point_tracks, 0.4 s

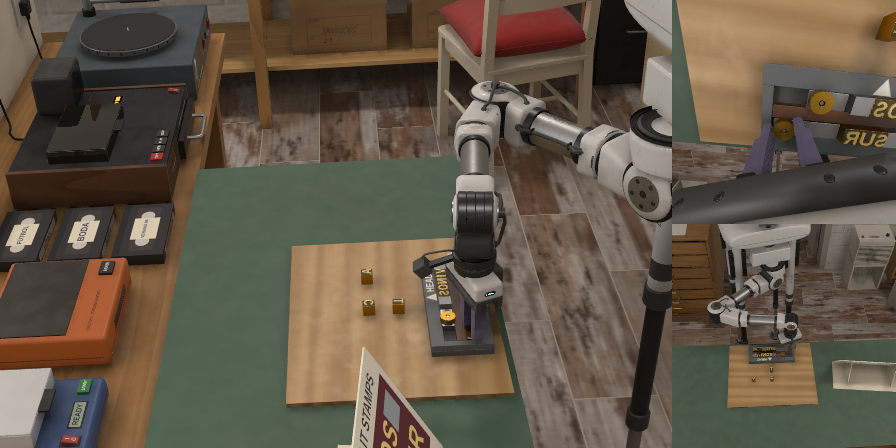R 225 169 1735, 6 83 55, -34 -50 80, 24. Base. Camera 1150, -5 -83 -55
0: (473.0, 266.4, 1.669)
1: (477.9, 333.3, 1.717)
2: (465.9, 317.8, 1.753)
base: (0.000, 0.000, 0.000)

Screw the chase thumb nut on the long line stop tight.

0: (473.2, 266.3, 1.669)
1: (474.7, 331.7, 1.721)
2: (469.4, 319.4, 1.749)
